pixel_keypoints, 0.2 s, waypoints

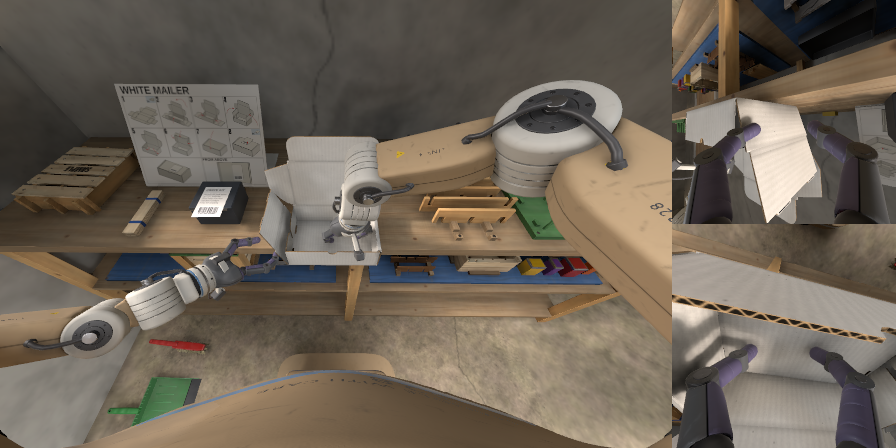R 25 38 621, -7 33 94, -98 14 -12, 61, tips 0 -39 146, 0 38 146. L -181 61 569, 53 -31 79, -81 -47 36, 54, tips 0 36 146, 0 -35 146. Base. Head 0 52. Camera 532, 0 -61 -79

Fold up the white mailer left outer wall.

R514501509524518508493525507t500498500i500504501 L383553480414510498442539484t500504500i500479497 B500500500
